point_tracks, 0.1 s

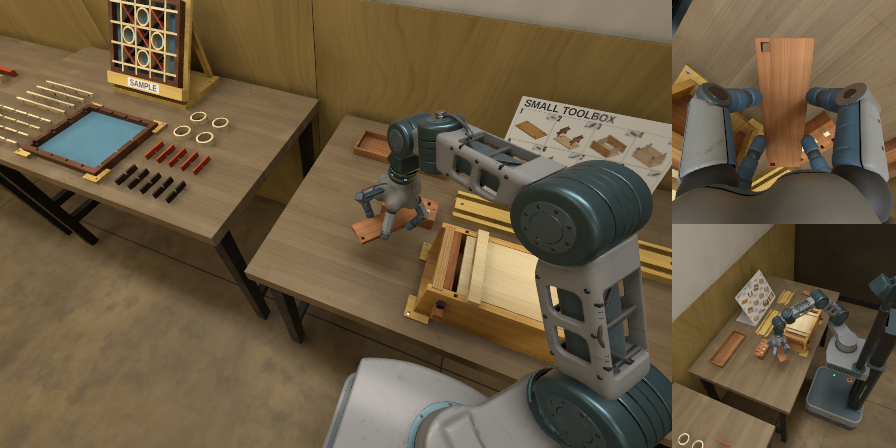R 138 -12 758, -1 57 82, 33 -77 54, 80, tips 0 -49 157, 50 0 157, 0 50 157, -50 0 157. Base. Head 22 54. Camera 1544, 0 -59 -81
0: (397.6, 186.6, 0.660)
1: (384.4, 233.9, 0.731)
2: (393.6, 203.7, 0.785)
3: (0.000, -0.049, 0.157)
4: (0.050, 0.000, 0.157)
5: (0.000, 0.050, 0.157)
6: (-0.050, 0.000, 0.157)
base: (0.000, 0.000, 0.000)
head: (0.383, 0.943)

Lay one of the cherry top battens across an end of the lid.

0: (413.5, 184.6, 0.638)
1: (402.0, 231.9, 0.712)
2: (403.6, 204.7, 0.760)
3: (0.000, -0.031, 0.152)
4: (0.020, 0.000, 0.148)
5: (0.000, 0.020, 0.148)
6: (-0.020, 0.000, 0.149)
